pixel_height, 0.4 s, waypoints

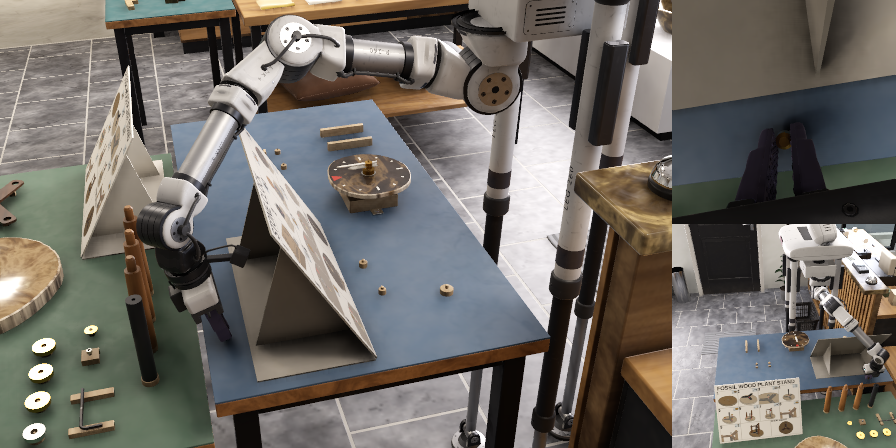R -212 814 985, 27 96 9, 29 1 -96, 13. Base. Camera 834, -2 53 85, 100 3 0

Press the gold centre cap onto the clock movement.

R200253172500500500487
